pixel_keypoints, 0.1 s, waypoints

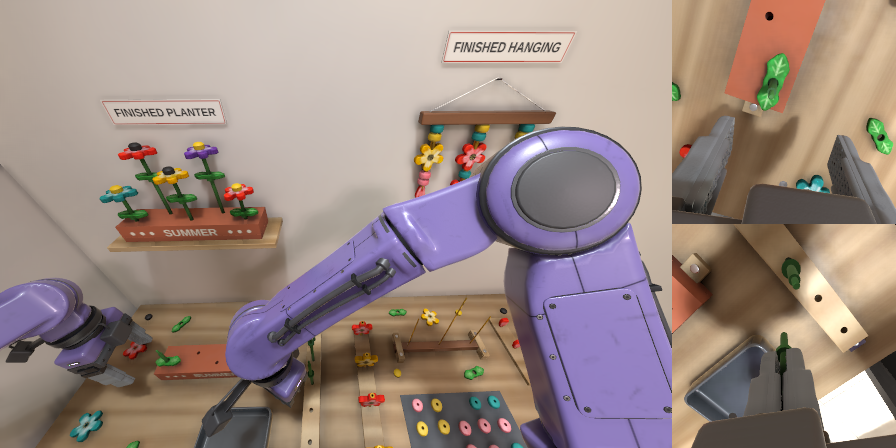R -99 315 422, 0 80 60, 88 28 -38, 6. L -432 287 478, 14 77 62, 20 60 -78, 72. Base. Camera 642, 0 -80 -60

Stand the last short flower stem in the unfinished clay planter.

R417659611426700589433707595 L230692478270763487285694480 B500500500
